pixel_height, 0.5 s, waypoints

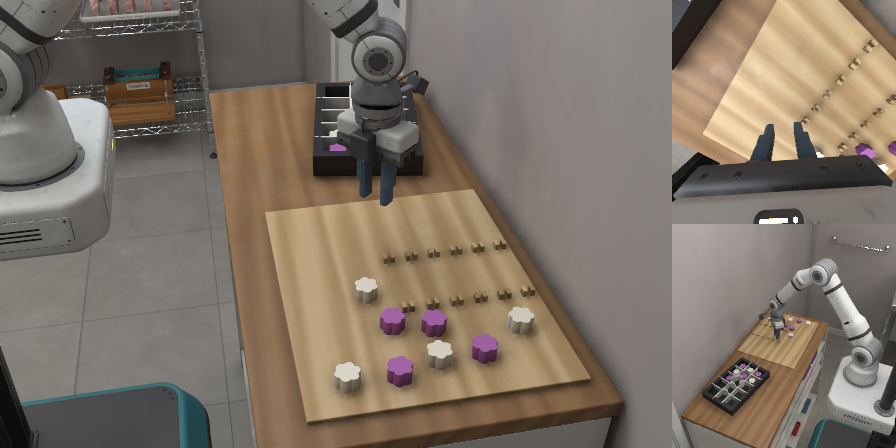R 54 621 966, 0 100 1, 79 0 -62, 27. Base. Camera 723, -1 57 82, 100 1 0

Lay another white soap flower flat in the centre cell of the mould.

R366254081499496500500 B500500500
